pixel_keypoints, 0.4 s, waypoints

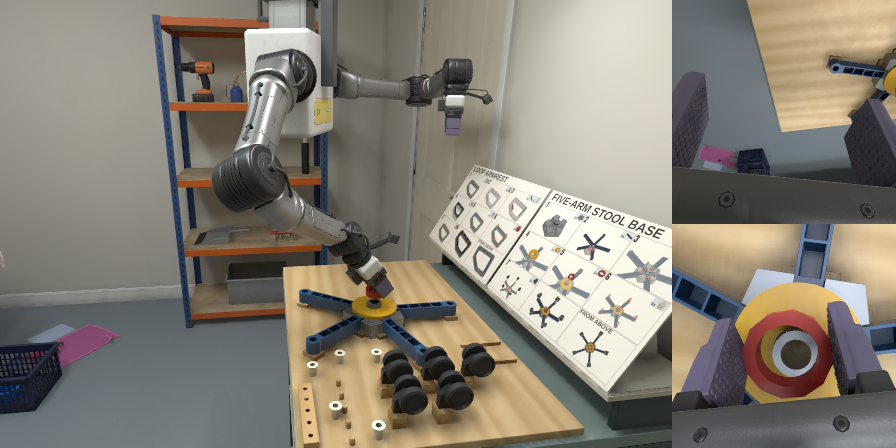R 112 159 1076, 52 70 49, 44 27 -86, 55. L 361 -293 1298, -1 96 29, -20 28 -94, 94. Base. Camera 1406, 1 -96 -29

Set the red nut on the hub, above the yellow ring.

R516551496532588493546603501 L617299500615361500613357500 B500500500
